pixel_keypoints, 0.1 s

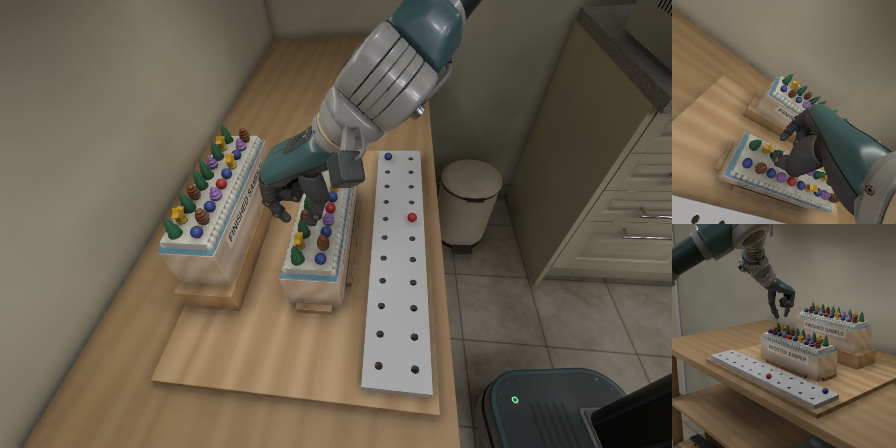R -53 -10 467, 3 64 76, -98 -13 16, 11, tips 15 29 124, 16 65 125, 6 44 69, -10 40 61, -22 39 55. Camera 518, -10 -65 -75

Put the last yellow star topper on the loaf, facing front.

R473347423499469435464463442t500488500i499512500m500500502r500501504l500500501
